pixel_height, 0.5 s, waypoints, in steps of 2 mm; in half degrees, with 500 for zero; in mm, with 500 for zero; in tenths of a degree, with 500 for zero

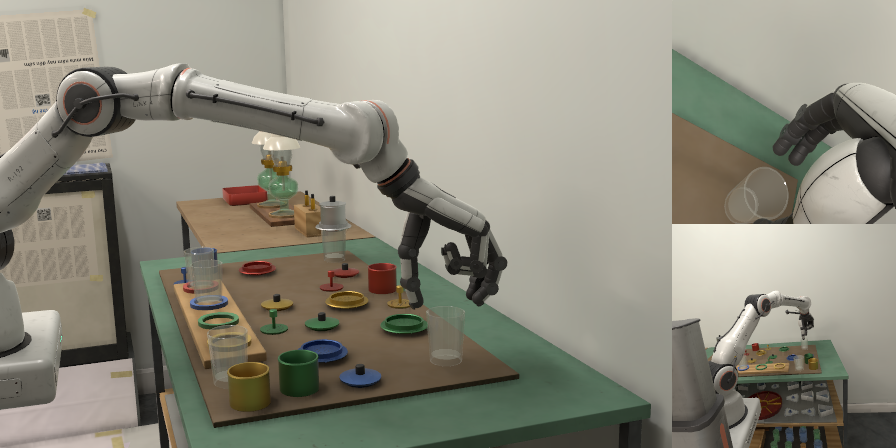R 159 371 1205, 0 100 0, 98 1 20, 74, tips 22 18 177, 34 113 178, 9 114 178, -14 57 94, -30 56 84. Base. Camera 1270, -1 21 98, 100 3 0

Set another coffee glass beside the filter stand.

R445312433500500499481t499509500i500488500m500489500r500500500l500500500 B500500500
